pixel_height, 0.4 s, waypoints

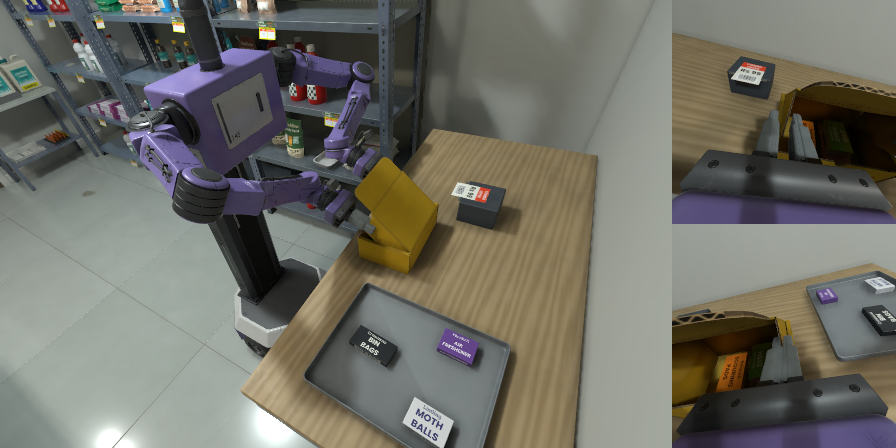R 32 615 642, 80 35 -49, -53 2 -85, 2. L 119 606 833, 81 36 -47, -49 -2 -87, 18. Base. Camera 739, -7 68 73, 99 10 0

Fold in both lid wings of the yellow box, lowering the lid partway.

R370227122500500500502 L405163153516500525515 B500500500
